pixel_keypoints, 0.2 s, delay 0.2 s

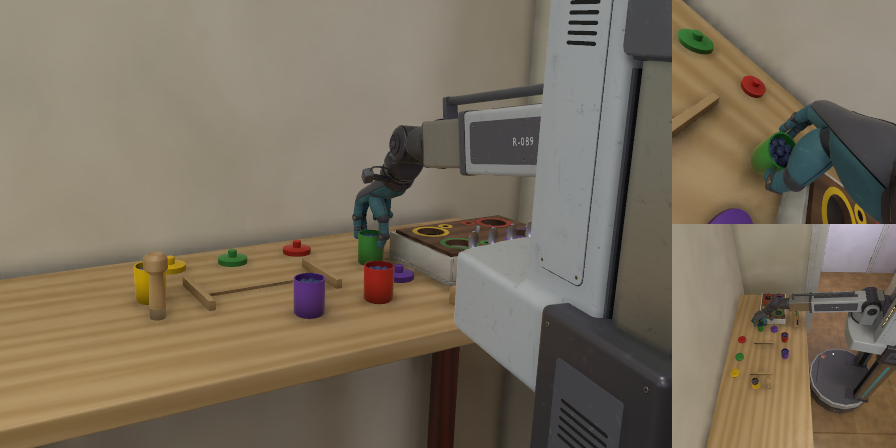R 69 25 1483, -2 96 27, -48 -24 84, 59, tips 15 11 122, 24 85 123, 6 84 123, -9 31 78, -19 32 71. Base. Camera 464, 2 -97 -26

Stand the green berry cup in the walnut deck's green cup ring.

R536429500543524503524511497t500504500i500493500m500492500r500500500l501500501 B500500500
